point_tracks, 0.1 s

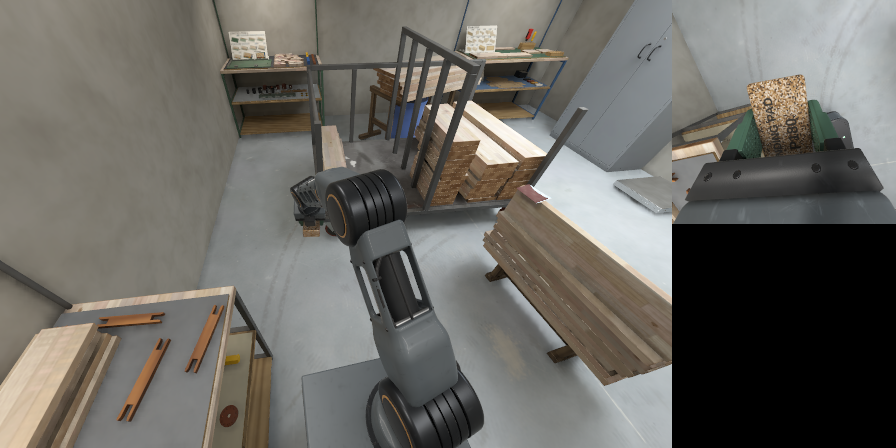R -83 -15 859, -2 37 93, 100 -2 3, 55. Base. Head -12 46. Camera 818, 0 -70 -72
0: (308.0, 202.8, 0.748)
1: (299.8, 218.7, 0.858)
2: (321.8, 218.3, 0.860)
base: (0.000, 0.000, 0.000)
head: (-0.203, 0.798)

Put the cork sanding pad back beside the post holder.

0: (307.1, 203.1, 0.746)
1: (300.5, 218.9, 0.856)
2: (319.7, 218.6, 0.858)
base: (-0.038, -0.002, 0.086)
head: (-0.204, 0.797)
